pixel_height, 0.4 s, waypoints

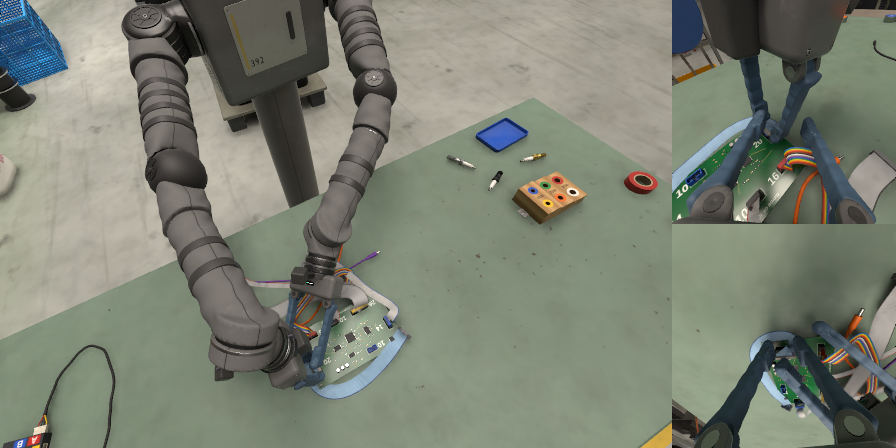R -107 663 113, 20 98 0, -45 9 89, 29. L -125 652 136, -24 45 -86, -89 24 38, 56. Camera 692, -7 83 56, 100 9 0

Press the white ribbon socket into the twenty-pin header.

R311366028500500500494 L300352041502500501499
